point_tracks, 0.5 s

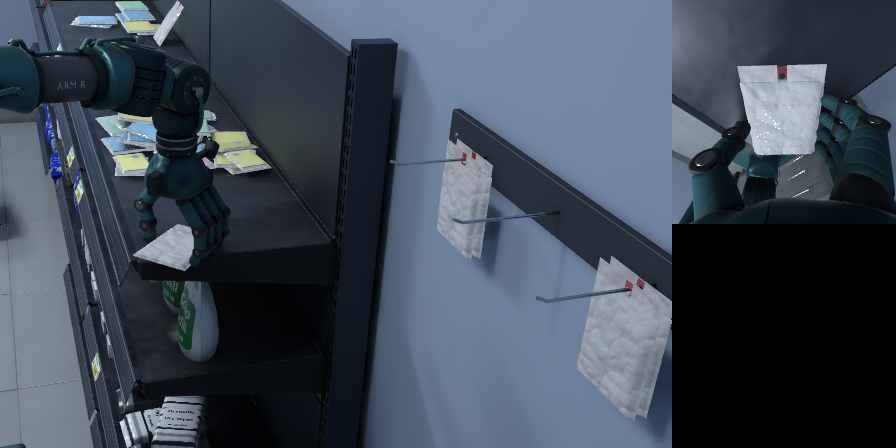R -244 23 1338, -7 89 44, 92 23 -32, 84, tips 0 -52 144, 35 50 146, 12 50 147, -12 50 146, -35 50 146. Camera 643, 7 -90 -44
0: (176.1, 166.0, 1.285)
1: (148.7, 229.9, 1.355)
2: (206.2, 245.7, 1.321)
3: (0.000, -0.052, 0.144)
4: (0.035, 0.050, 0.146)
5: (0.012, 0.050, 0.147)
6: (-0.012, 0.050, 0.146)
7: (-0.035, 0.050, 0.146)

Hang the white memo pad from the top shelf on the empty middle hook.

0: (147.1, 174.5, 1.254)
1: (128.8, 238.0, 1.329)
2: (169.9, 257.3, 1.285)
3: (0.000, -0.047, 0.144)
4: (0.035, 0.048, 0.147)
5: (0.012, 0.048, 0.147)
6: (-0.012, 0.048, 0.147)
7: (-0.035, 0.048, 0.147)
